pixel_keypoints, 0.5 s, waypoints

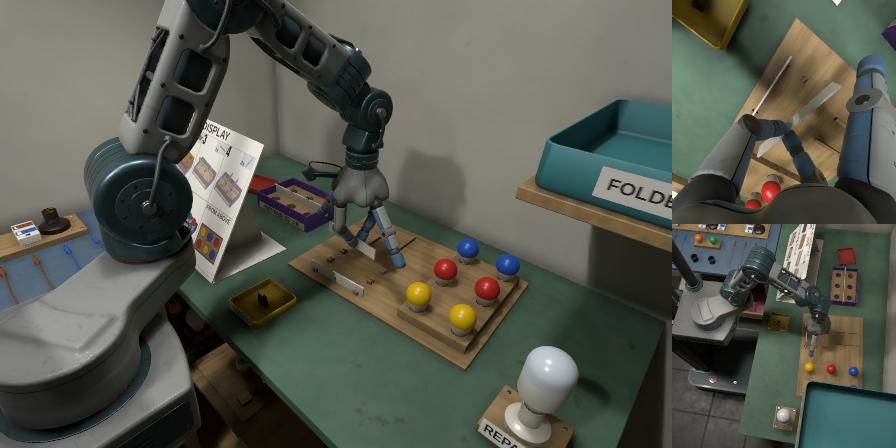R 42 29 804, -3 86 51, 78 -30 55, 0, tips 0 -8 156, 116 0 145, 0 8 156, -115 0 146. Base. Camera 533, 3 -86 -51

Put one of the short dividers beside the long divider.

R503401555496481554507479548t500510494i489500508m500484490r511500508 B500500500
